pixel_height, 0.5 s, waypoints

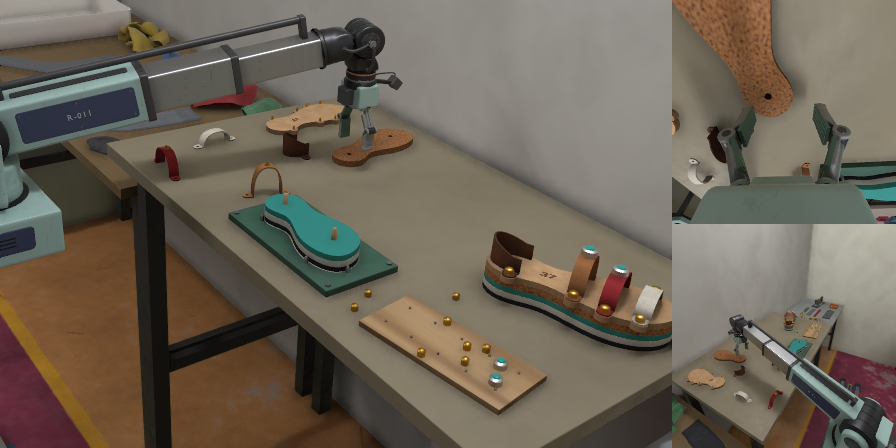R 93 735 1732, 0 100 0, 57 0 -82, 73. Base. Camera 795, 3 48 88, 100 -7 0

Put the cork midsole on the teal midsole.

R362137039501469500500
